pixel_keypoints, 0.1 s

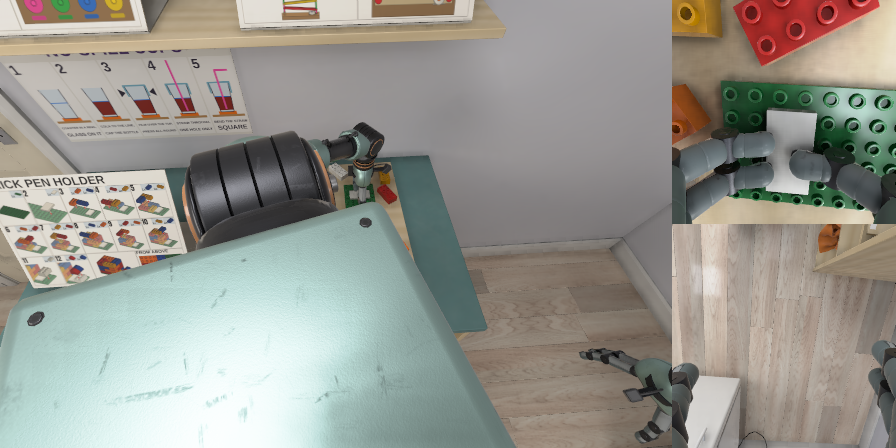R 553 333 615, -2 54 84, -23 -82 52, 126, tips 0 -75 146, 12 74 147, -12 74 147. L 76 -95 998, -1 50 86, 5 86 -50, 9, tips 0 12 124, 12 -14 127, -12 -14 127. Base. Head 71 55. Camera 1582, 0 -57 -82

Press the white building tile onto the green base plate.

R832737504803812503752690503i500500500m500500500 L524424513522464513521457508t500499502i500503501m500504501 B500500500
